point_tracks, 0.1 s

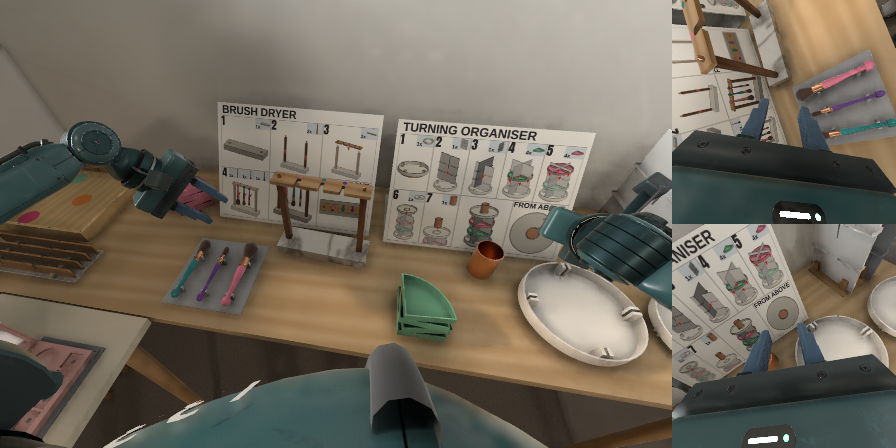R 405 8 499, 45 -9 89, 83 41 -38, 37. L -246 -33 580, 56 40 73, -61 79 3, 42. Base. Head 10 46. Camera 575, 0 -70 -72
0: (593.6, 237.0, 0.392)
1: (551.3, 220.9, 0.509)
2: (588.8, 234.8, 0.488)
10: (151.1, 175.6, 0.493)
11: (202.9, 219.0, 0.581)
12: (221.3, 194.5, 0.579)
base: (0.000, 0.000, 0.000)
head: (0.167, 0.800)

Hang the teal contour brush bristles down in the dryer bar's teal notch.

0: (593.6, 237.1, 0.392)
1: (551.3, 221.0, 0.510)
2: (588.7, 234.9, 0.488)
10: (151.2, 175.4, 0.493)
11: (203.0, 218.9, 0.581)
12: (221.4, 194.4, 0.579)
base: (-0.008, -0.025, 0.000)
head: (0.164, 0.798)
